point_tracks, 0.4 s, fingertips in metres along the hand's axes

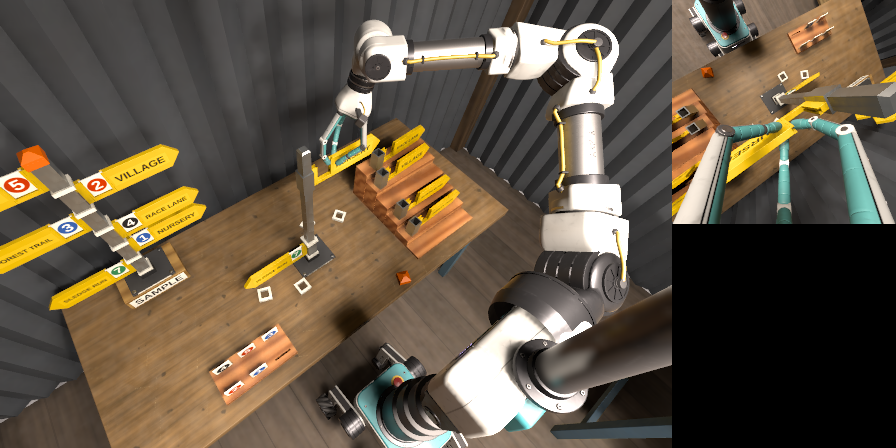R -5 -166 893, -27 65 71, -89 -45 6, 13, tips 0 -10 198, 15 9 198, -10 6 198. Base. Camera 1104, 3 -53 -84
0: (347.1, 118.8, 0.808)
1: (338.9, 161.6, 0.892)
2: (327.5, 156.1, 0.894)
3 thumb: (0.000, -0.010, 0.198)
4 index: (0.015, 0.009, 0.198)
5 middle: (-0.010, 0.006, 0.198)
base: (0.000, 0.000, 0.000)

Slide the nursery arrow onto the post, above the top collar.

0: (344.9, 151.9, 0.899)
1: (335.6, 186.9, 0.984)
2: (329.2, 183.7, 0.985)
3 thumb: (-0.002, 0.008, 0.192)
4 index: (-0.002, -0.002, 0.191)
5 middle: (0.012, -0.011, 0.187)
